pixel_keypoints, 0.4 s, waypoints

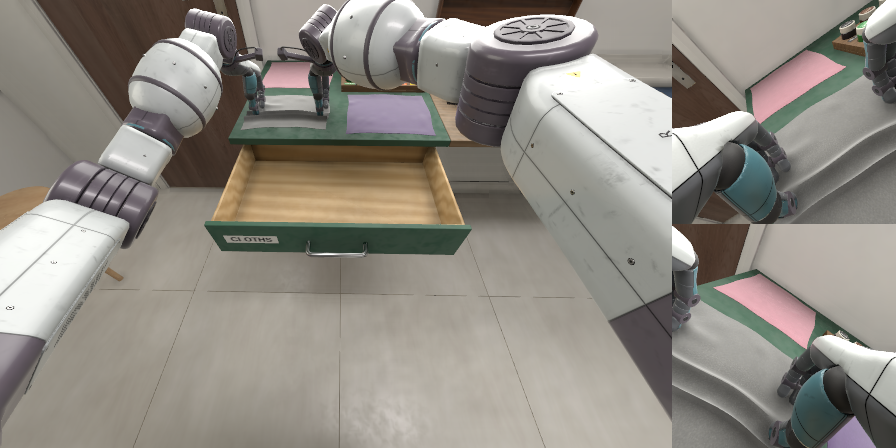R -50 -383 812, 0 62 78, 2 -78 62, 34, tips 22 31 154, 30 85 155, 6 84 154. L -258 -382 811, 0 62 78, -2 78 -62, 26, tips 22 -38 153, 30 -87 154, 6 -82 155. Base. Camera 1223, 0 -62 -79

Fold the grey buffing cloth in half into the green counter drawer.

R482266506483330511484322500t500508499i500494500m500492500 L410266506419331508422322501t499494500i500499500m500501500 B500500500
